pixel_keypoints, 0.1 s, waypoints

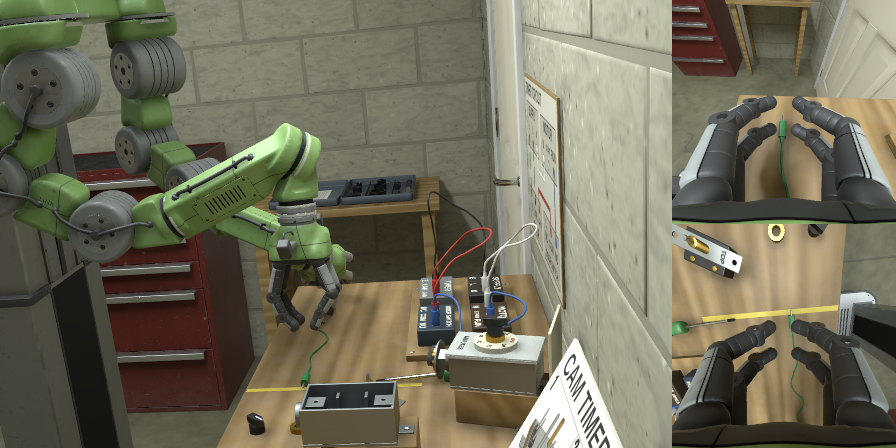R -44 145 1192, 9 99 13, -98 6 21, 16, tips 18 -16 146, 18 16 147, -18 16 146, -18 -17 147. L -11 97 1567, 16 23 96, 99 -7 -14, 16, tips 18 16 147, 18 -16 147, -18 -17 147, -18 17 146. Base. Camera 544, -10 -96 -25

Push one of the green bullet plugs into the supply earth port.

R452537485470653482447654481t500500500i500500500m500501501r500500500 L483581496501581499487582498t500499500i500501500m500500500r500500500 B500501500
